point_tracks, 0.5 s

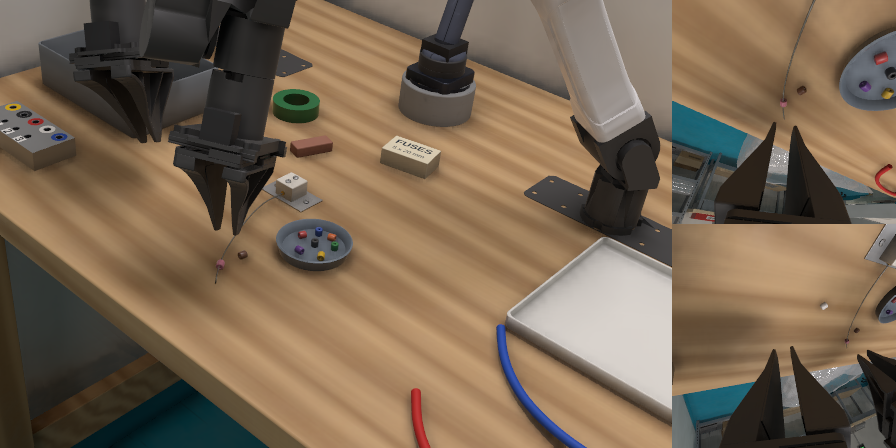R -205 -101 1002, 7 99 12, 96 -3 -27, 14. L -105 -3 892, -21 96 19, 96 24 -16, 17. Camera 556, 9 -83 -56
0: (138.4, 20.1, 0.987)
1: (134.7, 132.0, 1.006)
2: (162.7, 130.2, 0.997)
10: (251.3, 99.4, 0.869)
11: (245.4, 224.6, 0.889)
12: (210.1, 215.6, 0.894)

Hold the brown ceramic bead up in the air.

0: (138.5, 20.3, 0.987)
1: (134.8, 132.2, 1.006)
2: (162.8, 130.4, 0.997)
10: (273.0, 101.8, 0.871)
11: (250.2, 224.8, 0.889)
12: (221.3, 210.4, 0.905)
